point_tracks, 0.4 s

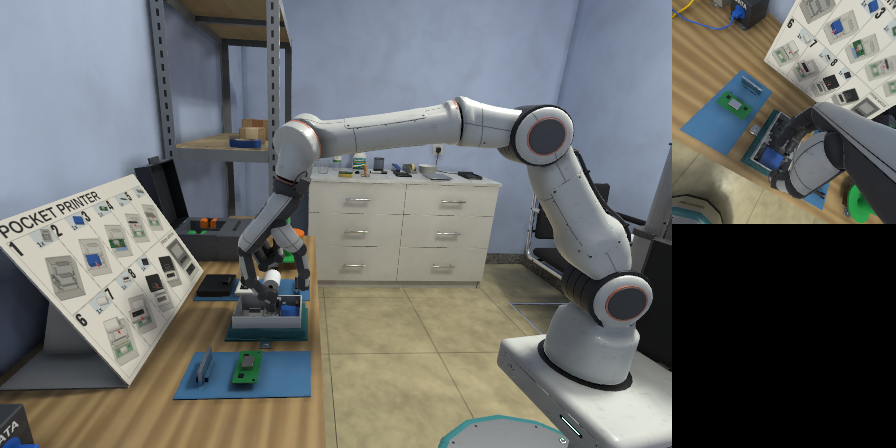R -101 129 709, 33 89 31, -94 33 5, 45, tips 21 33 177, 34 100 178, 9 100 178, -14 58 91, -31 57 82. Camera 426, 4 -95 -30
0: (261.6, 234.7, 0.672)
1: (300.2, 281.4, 0.708)
2: (270.1, 292.0, 0.711)
3: (0.021, 0.033, 0.177)
4: (0.034, 0.100, 0.178)
5: (0.009, 0.100, 0.178)
6: (-0.014, 0.058, 0.091)
7: (-0.031, 0.057, 0.082)

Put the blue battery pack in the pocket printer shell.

0: (257.0, 239.9, 0.630)
1: (291.4, 293.3, 0.668)
2: (258.0, 300.9, 0.668)
5: (0.009, 0.099, 0.178)
6: (-0.014, 0.057, 0.093)
7: (-0.030, 0.056, 0.084)
